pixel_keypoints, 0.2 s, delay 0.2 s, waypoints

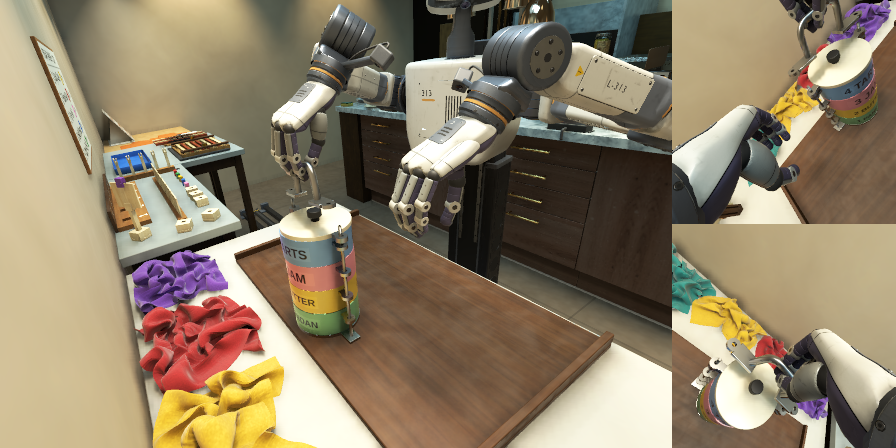R -51 -85 586, 3 89 46, -79 30 -54, 0, tips 14 45 122, 21 53 125, 4 51 124, -12 53 121, -28 51 109. L 127 -7 491, 7 91 42, 97 -15 16, 36, tips 15 -21 124, 22 -72 125, 4 -72 125, -12 -73 122, -28 -74 110. Base. Camera 488, -10 -90 -43

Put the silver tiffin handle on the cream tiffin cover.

R471318496476427507467432506t502512494i500493497m500497499r500499499l501500500 L594360498610487500570497499t500500500i500500500m499501500r500501500l500501500 B500500500
